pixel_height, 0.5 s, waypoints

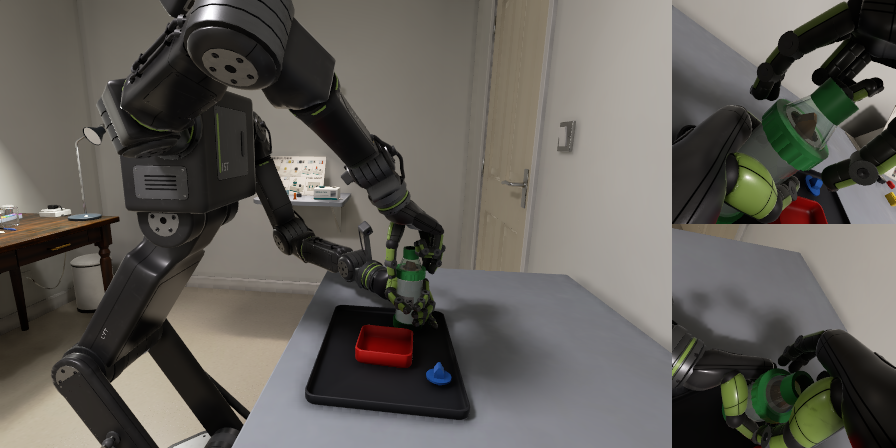R 141 224 670, 0 100 0, 89 0 46, 68, tips 15 5 124, 24 88 126, 6 89 126, -10 41 66, -21 39 60. L 143 284 624, -3 15 -99, -100 0 3, 0, tips 14 -31 121, 20 -47 122, 4 -46 121, -12 -48 122, -28 -85 110. Base. Camera 345, 0 20 98, 100 0 0

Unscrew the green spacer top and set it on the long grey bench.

R410267123500604500501t500500500i500500500m500500500l500500500 L415308061500500500499t500493499i500511495m500500500r500500500l500499500 B500500500
